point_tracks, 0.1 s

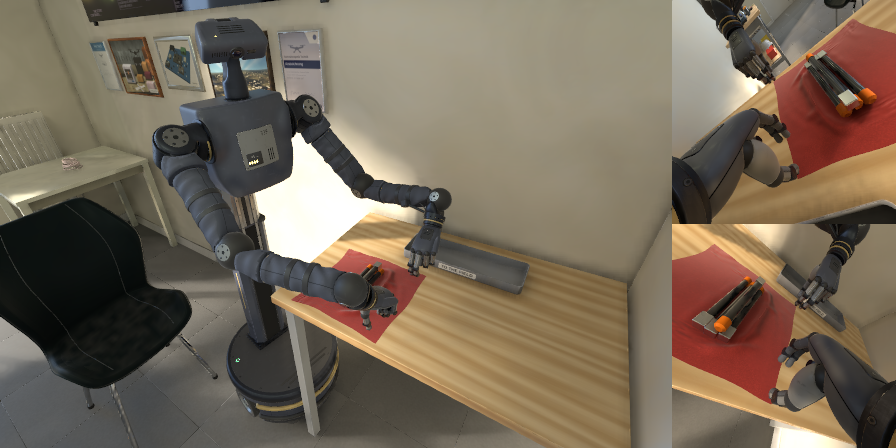R 105 250 891, 9 84 54, 66 -46 60, 43, tips 15 17 125, 23 75 125, 6 75 125, -10 40 66, -21 39 60. L 259 137 1060, 4 87 48, 52 -43 74, 43, tips 15 -18 125, 24 -76 125, 6 -76 125, -10 -40 66, -21 -39 60. Base. Camera 734, -6 -85 -52
0: (373.5, 284.0, 0.826)
1: (367.5, 324.9, 0.872)
2: (381.4, 310.1, 0.910)
3: (0.015, 0.017, 0.125)
4: (0.023, 0.075, 0.125)
5: (0.006, 0.075, 0.125)
6: (-0.010, 0.040, 0.066)
7: (-0.021, 0.039, 0.060)
10: (420.2, 233.7, 1.002)
11: (420.3, 261.2, 1.083)
12: (413.6, 271.7, 1.037)
13: (0.015, -0.018, 0.125)
14: (0.024, -0.076, 0.125)
15: (0.006, -0.076, 0.125)
16: (-0.010, -0.040, 0.066)
17: (-0.021, -0.039, 0.060)
base: (0.000, 0.000, 0.000)

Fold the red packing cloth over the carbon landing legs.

0: (373.6, 284.4, 0.826)
1: (367.5, 325.3, 0.872)
2: (381.5, 310.4, 0.910)
3: (0.015, 0.017, 0.124)
6: (-0.010, 0.041, 0.065)
10: (420.4, 233.9, 1.002)
11: (420.5, 261.4, 1.084)
12: (413.7, 271.9, 1.037)
13: (0.016, -0.018, 0.125)
15: (0.006, -0.075, 0.125)
16: (-0.010, -0.040, 0.065)
base: (0.000, 0.000, 0.001)
